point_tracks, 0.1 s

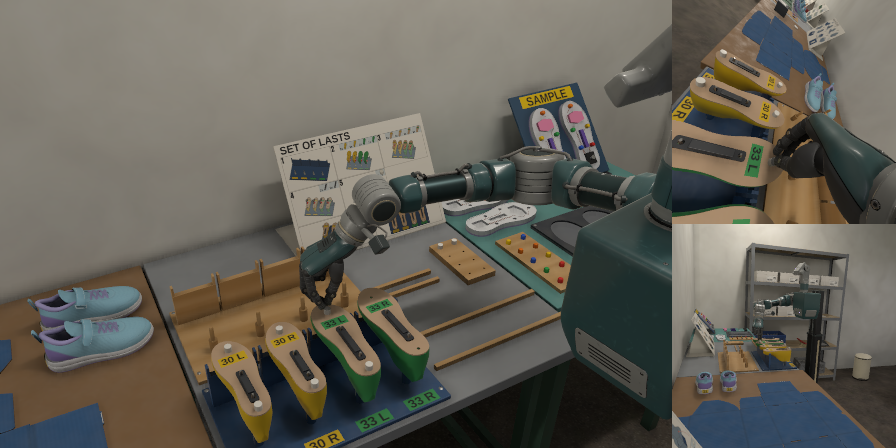R -23 143 1153, 3 85 53, -98 13 -14, 0, tips 15 41 125, 24 53 125, 7 52 125, -10 40 66, -21 39 60. Base. Camera 880, -3 -84 -53
0: (320.0, 246.2, 1.089)
1: (328.2, 297.9, 1.154)
2: (317.7, 299.4, 1.151)
3: (0.015, 0.041, 0.125)
4: (0.024, 0.053, 0.125)
5: (0.007, 0.052, 0.125)
6: (-0.010, 0.040, 0.066)
7: (-0.021, 0.039, 0.060)
base: (0.000, 0.000, 0.000)

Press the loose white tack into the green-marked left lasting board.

0: (320.0, 247.5, 1.091)
1: (328.2, 299.0, 1.156)
2: (317.8, 300.5, 1.153)
3: (0.016, 0.050, 0.122)
4: (0.023, 0.050, 0.124)
5: (0.006, 0.048, 0.123)
6: (-0.010, 0.040, 0.064)
7: (-0.021, 0.039, 0.058)
